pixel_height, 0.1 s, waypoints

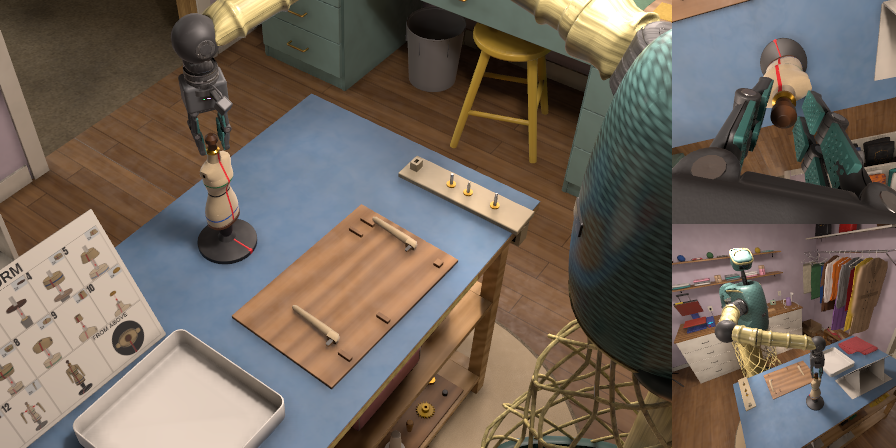R -265 1096 1296, 0 100 0, -94 0 -35, 34. Base. Camera 1400, -1 72 69, 100 2 0

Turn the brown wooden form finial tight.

R210137305500427500500 B500500500
